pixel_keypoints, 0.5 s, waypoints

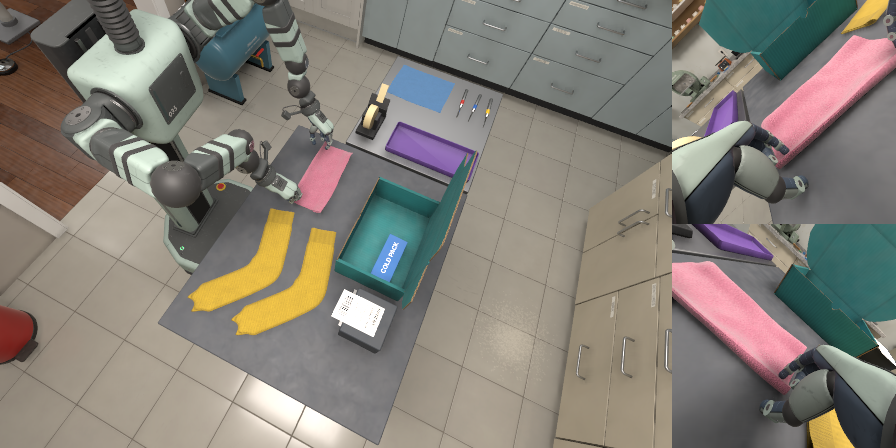R -141 -92 1062, 3 29 96, 90 40 -15, 21, tips 13 16 104, 13 63 105, 6 37 63, -8 34 56. L -53 -271 1156, -12 58 80, -90 -40 15, 21, tips 13 -16 104, 13 -62 105, 5 -37 63, -8 -34 56. Base. Camera 929, 5 -44 -89

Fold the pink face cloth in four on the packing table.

R451433500453454499461460501t500506500i500493501m499500500r500500500 L490338499482380499490384500t500494500i500506501m500500499r500500499 B500500500
